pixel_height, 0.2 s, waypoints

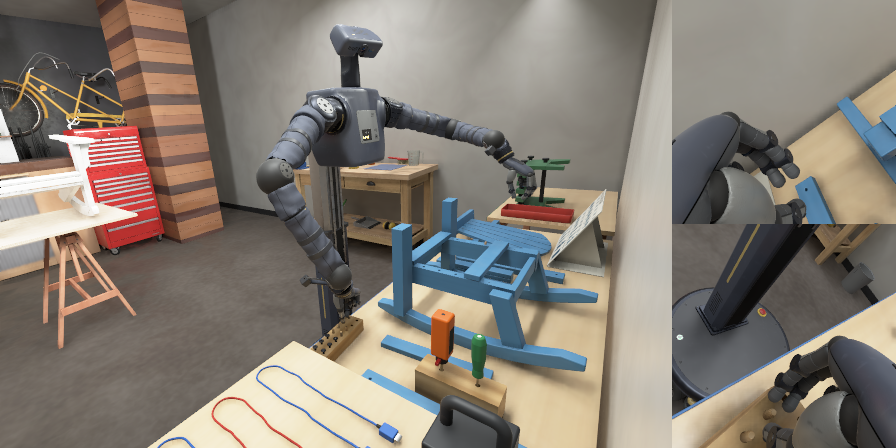R -20 596 914, 0 100 0, 18 0 98, 16, tips 15 31 124, 24 63 125, 6 62 125, -10 40 66, -21 39 59. L 643 307 1166, 0 100 0, -77 0 64, 17, tips 15 -31 124, 24 -62 125, 6 -63 125, -10 -40 66, -21 -39 60. Base. Camera 664, -2 30 95, 100 7 0

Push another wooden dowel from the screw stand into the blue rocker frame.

R343318057500500500499t500500500i500500500m500499500r500500500l500500500 L518194357500500500501t500500500i500500500m500500500r500500500l500500500 B500500500
